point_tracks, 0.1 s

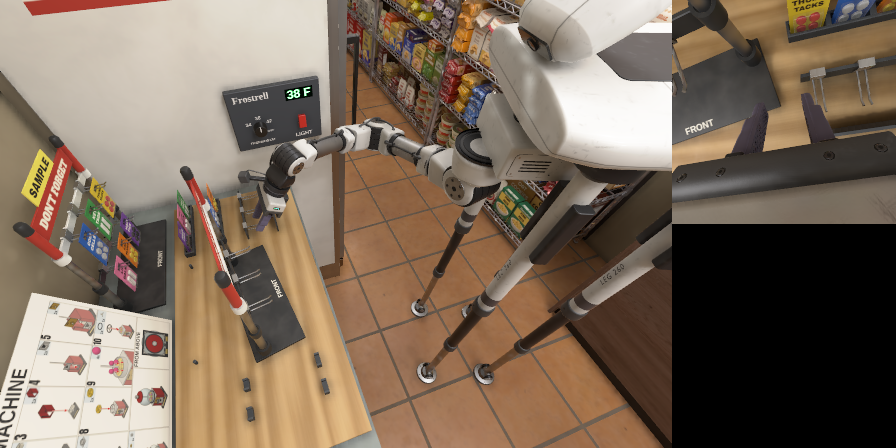R -223 -9 893, -48 68 56, -34 -73 59, 40. Base. Camera 1683, -1 -63 -78
0: (272.9, 189.3, 0.826)
1: (259.7, 227.7, 0.876)
2: (255.7, 212.6, 0.911)
base: (0.000, 0.000, 0.000)

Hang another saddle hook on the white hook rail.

0: (275.5, 186.9, 0.868)
1: (261.5, 223.3, 0.917)
2: (257.9, 208.8, 0.952)
